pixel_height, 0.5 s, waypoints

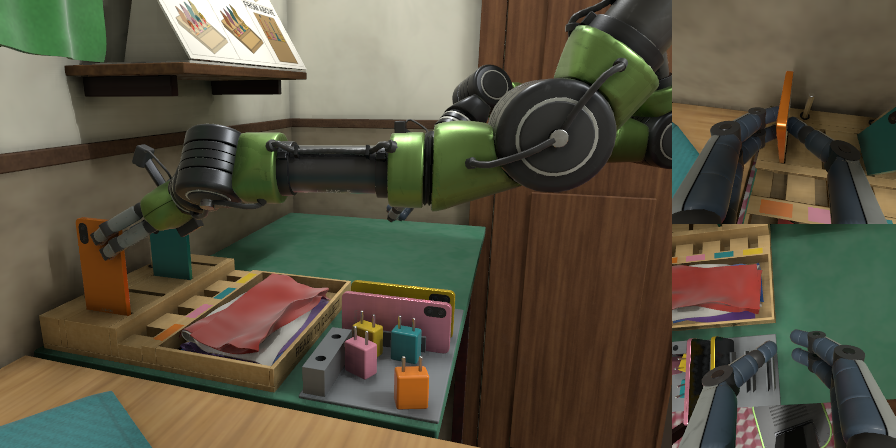R 101 193 844, -51 84 17, 32 0 95, 15, tips 0 -16 146, 12 15 147, -12 15 147. L -305 198 676, -84 51 18, 25 6 97, 2, tips 0 10 144, 12 -9 146, -12 -9 146. Base. Camera 350, 0 25 97, 100 1 0

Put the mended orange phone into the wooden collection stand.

R396210157500500500501t500499500i500500500m500499500 L113253137501501500498t500480490i500522488m500522488 B499500500
